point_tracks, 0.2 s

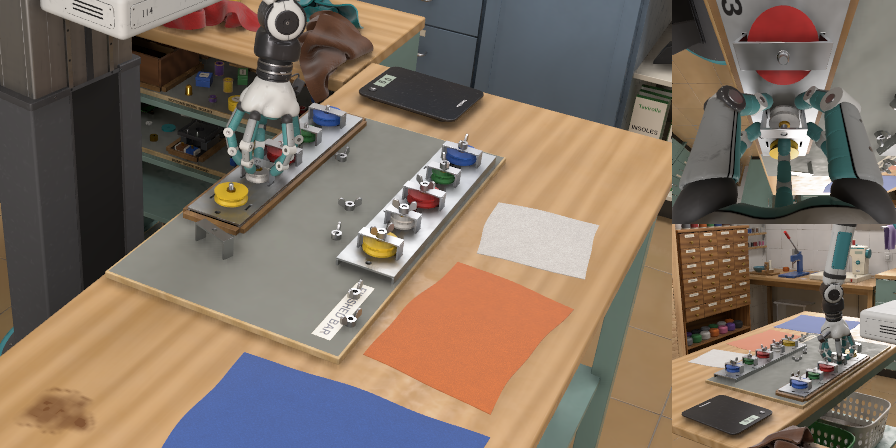R -129 -109 1931, -16 92 36, 17 38 -91, 54, tips 0 -35 147, 33 -11 146, 21 28 147, -20 28 146, -33 -11 147. Camera 997, 7 -85 -53
0: (269.9, 93.1, 1.887)
1: (258.0, 153.1, 1.964)
2: (262.8, 167.3, 1.897)
3: (0.000, -0.035, 0.147)
4: (0.033, -0.011, 0.146)
5: (0.021, 0.028, 0.147)
6: (-0.020, 0.028, 0.146)
7: (-0.033, -0.011, 0.147)

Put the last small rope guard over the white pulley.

0: (269.6, 94.1, 1.888)
1: (258.1, 155.4, 1.958)
2: (261.9, 166.8, 1.904)
4: (0.033, -0.011, 0.147)
5: (0.004, 0.014, 0.138)
7: (-0.014, 0.001, 0.138)
